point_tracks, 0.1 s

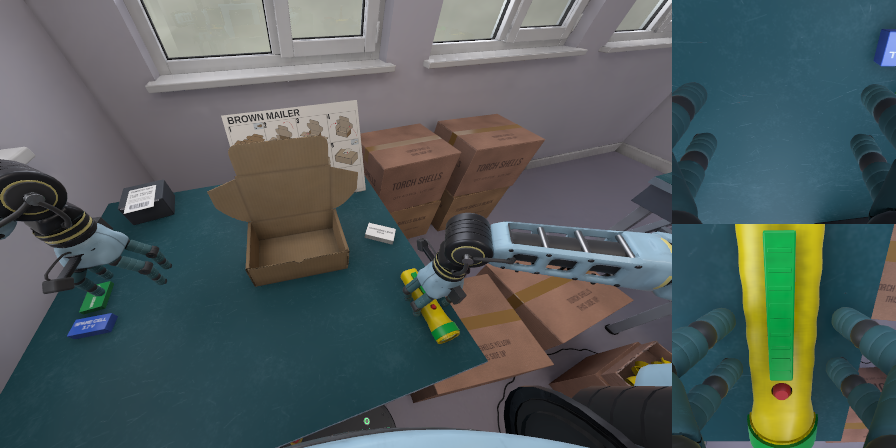R 213 177 524, 0 68 73, 96 -22 20, 57, tips 19 -37 131, 19 37 131, -19 37 131, -19 -37 131. L -408 106 449, 0 68 74, -98 16 -15, 93, tips 19 55 131, 19 -55 132, -19 -55 132, -19 55 131. Base. Head -9 47. Camera 534, 0 -68 -74
0: (444.3, 271.6, 0.436)
1: (411.3, 303.3, 0.516)
2: (440.2, 293.9, 0.532)
3: (0.019, -0.037, 0.131)
4: (0.019, 0.037, 0.131)
5: (-0.019, 0.037, 0.131)
6: (-0.019, -0.037, 0.131)
10: (81.8, 238.4, 0.361)
11: (99.5, 281.5, 0.441)
12: (162.2, 270.5, 0.458)
13: (0.019, 0.055, 0.131)
14: (0.019, -0.055, 0.132)
15: (-0.019, -0.055, 0.132)
16: (-0.019, 0.055, 0.131)
base: (0.000, 0.000, 0.000)
head: (-0.157, 0.825)

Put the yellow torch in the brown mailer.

0: (443.4, 273.4, 0.440)
1: (410.6, 304.4, 0.520)
2: (439.4, 295.0, 0.536)
5: (-0.019, 0.038, 0.131)
10: (81.6, 238.5, 0.361)
11: (99.3, 281.6, 0.440)
12: (162.3, 270.5, 0.457)
14: (0.019, -0.055, 0.131)
15: (-0.019, -0.055, 0.131)
